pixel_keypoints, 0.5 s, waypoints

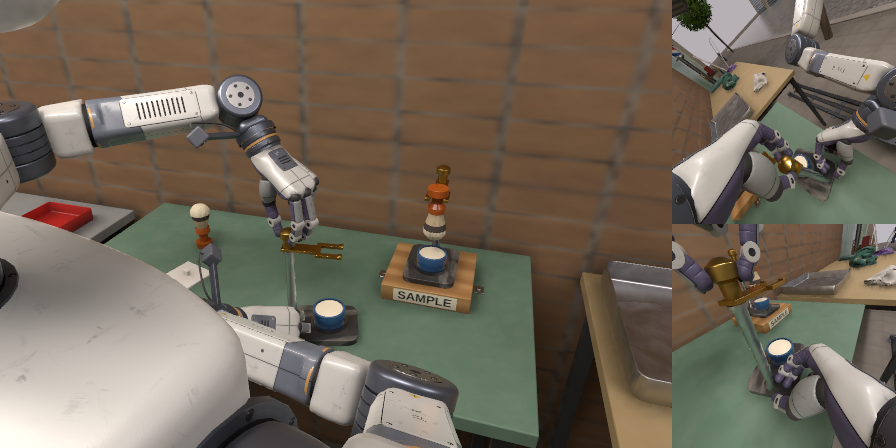R -91 174 855, 4 27 96, 100 0 -4, 14, tips 15 32 125, 24 61 125, 6 61 125, -10 40 66, -21 39 59. L -78 15 803, 1 88 47, -79 -28 54, 20, tips 15 -28 124, 24 -63 125, 6 -63 125, -10 -43 56, -22 -41 51. Base. Camera 584, -1 -88 -47

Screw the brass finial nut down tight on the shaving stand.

R438648512437657510459659510t500500499i500500500m498510505r500500500l500500501 L447410505440508503463517507t500503500i500497500m500497500r500500500l500500500 B500500500
